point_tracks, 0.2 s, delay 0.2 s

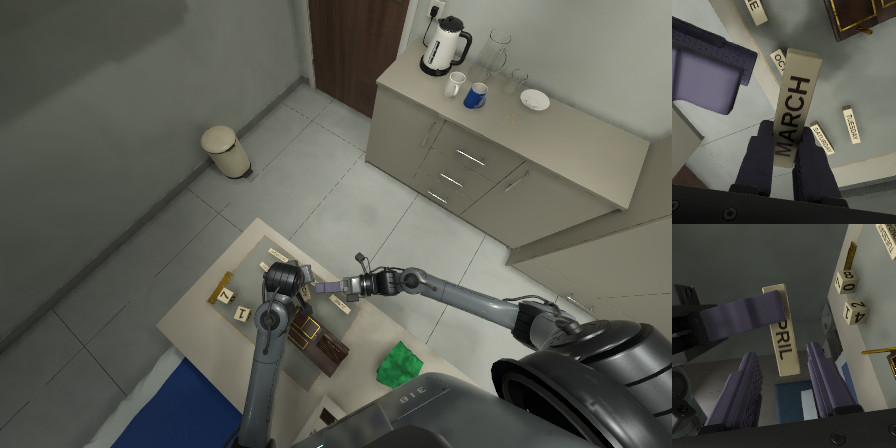R -48 197 734, -100 9 4, 6 27 96, 42. L -107 164 742, 4 19 98, -96 28 -1, 21. Base. Camera 988, 0 -36 -93
0: (358.4, 284.2, 0.729)
1: (317.9, 287.2, 0.704)
2: (320.5, 287.5, 0.764)
10: (291.9, 277.2, 0.624)
11: (294.0, 277.7, 0.742)
12: (306.7, 274.0, 0.742)
base: (0.000, 0.000, 0.000)

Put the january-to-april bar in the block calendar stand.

0: (358.4, 284.3, 0.729)
1: (318.0, 287.3, 0.704)
2: (320.5, 287.5, 0.764)
10: (291.5, 276.8, 0.625)
11: (295.2, 276.9, 0.743)
12: (304.8, 274.1, 0.743)
